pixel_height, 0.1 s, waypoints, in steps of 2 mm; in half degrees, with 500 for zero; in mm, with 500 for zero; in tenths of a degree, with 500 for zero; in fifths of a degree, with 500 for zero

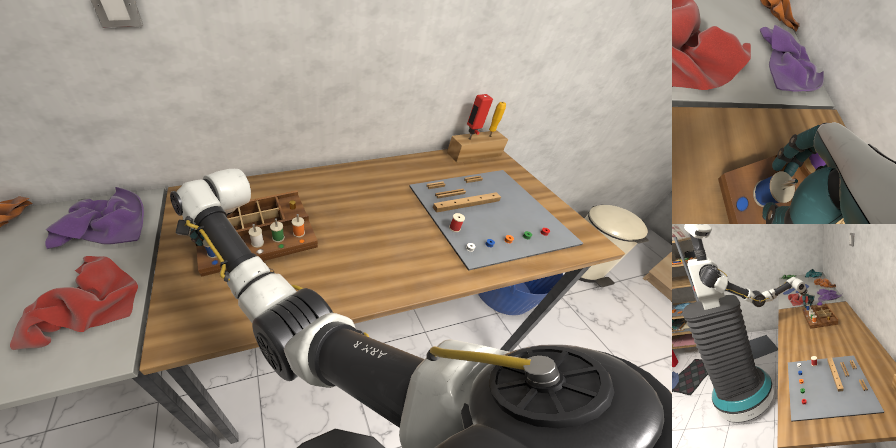R -296 582 526, 0 100 1, -87 0 49, 35, tips 15 19 125, 25 68 126, 7 70 125, -10 43 57, -22 41 51. Base. Head -37 43. Camera 1452, 1 70 71, 100 -2 0

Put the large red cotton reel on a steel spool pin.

R205225462500500500517t500494500i500513500m500510500r500497506l501498506 B500500500 E501500
